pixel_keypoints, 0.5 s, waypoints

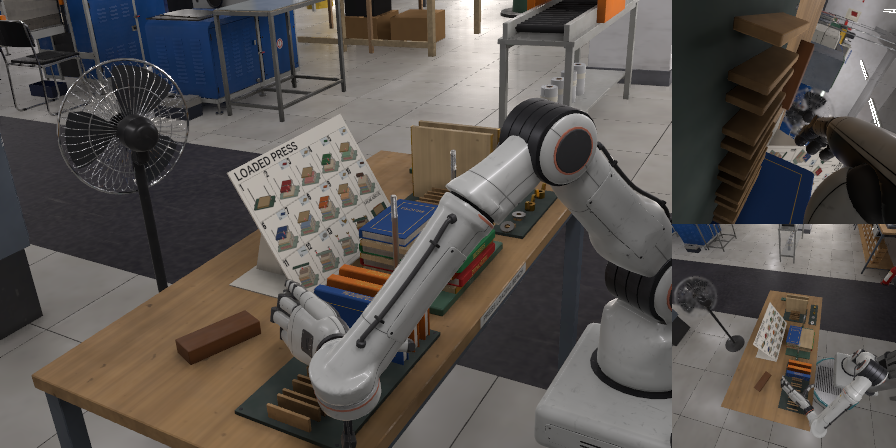R 28 177 1258, 51 -10 85, -85 -16 50, 136, tips 21 -43 156, 30 175 158, 6 176 158, -18 176 153, -42 172 125. Base. Camera 762, -8 -91 -41

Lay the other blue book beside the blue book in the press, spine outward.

R487671522563664520486633520t500500500i500501500m500500500r500499500l500500500 B500500500
